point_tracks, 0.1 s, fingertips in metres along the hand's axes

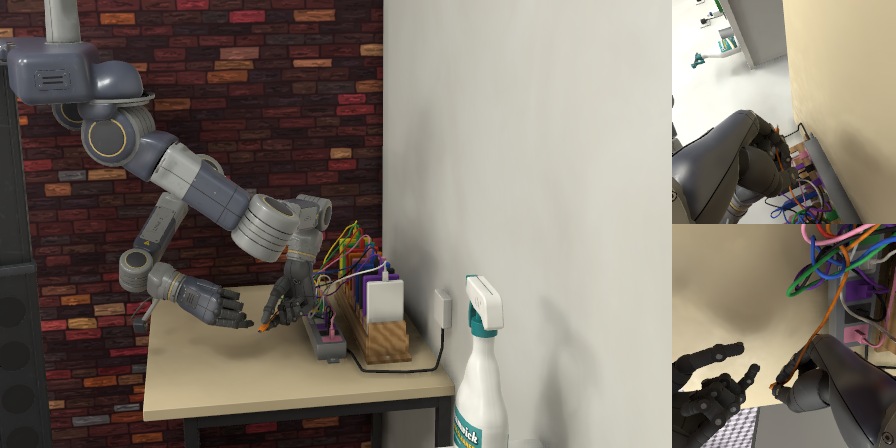R -133 193 1771, -53 63 -56, 33 77 55, 0, tips 15 38 124, 16 55 126, 7 45 63, -10 43 56, -22 42 51. L -185 191 1804, 82 26 51, -45 -27 85, 11, tips 15 -29 124, 16 -66 125, 6 -43 74, -10 -40 66, -21 -39 59. Base. Camera 739, -1 -97 -26
0: (301.1, 280.0, 1.838)
1: (265.6, 317.1, 1.765)
2: (269.4, 324.3, 1.776)
3 thumb: (0.015, 0.038, 0.124)
4 index: (0.016, 0.055, 0.126)
5 middle: (0.007, 0.045, 0.063)
6 ring: (-0.010, 0.043, 0.056)
7 little: (-0.022, 0.042, 0.051)
10: (189.1, 305.4, 1.742)
11: (240.2, 315.4, 1.817)
12: (245.7, 320.9, 1.791)
13 thumb: (0.015, -0.029, 0.124)
14 index: (0.016, -0.066, 0.125)
15 middle: (0.006, -0.043, 0.074)
16 ring: (-0.010, -0.040, 0.066)
17 little: (-0.021, -0.039, 0.059)
base: (0.000, 0.000, 0.000)

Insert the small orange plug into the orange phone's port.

0: (295.2, 281.2, 1.820)
1: (263.2, 320.5, 1.742)
2: (266.8, 327.5, 1.754)
3 thumb: (0.016, 0.050, 0.120)
4 index: (0.018, 0.043, 0.121)
7 little: (-0.021, 0.041, 0.051)
10: (189.0, 305.5, 1.742)
11: (240.1, 315.4, 1.816)
12: (245.6, 320.9, 1.790)
13 thumb: (0.015, -0.030, 0.124)
14 index: (0.015, -0.065, 0.125)
15 middle: (0.006, -0.043, 0.073)
